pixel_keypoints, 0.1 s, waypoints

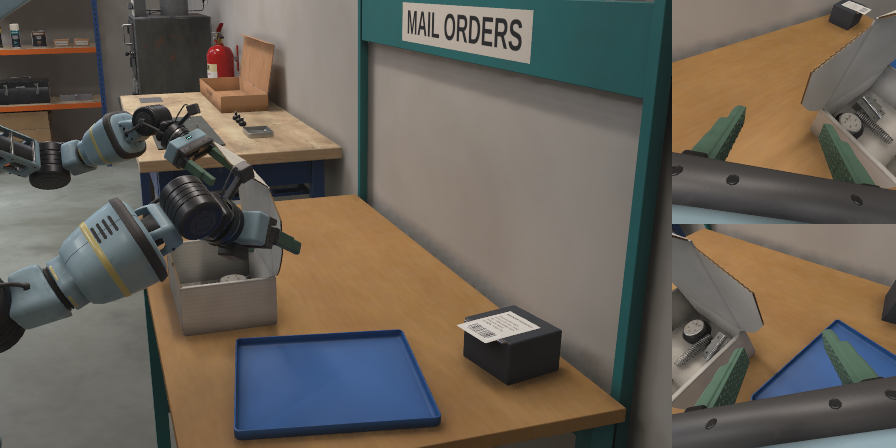R -106 36 1268, 47 28 83, 87 2 -50, 80. L -261 -116 1758, 79 60 -16, -45 38 -81, 80. Base. Camera 1421, -1 -95 -30

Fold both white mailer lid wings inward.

R392499501410529500460533500 L345377500372433500397412500 B500500500
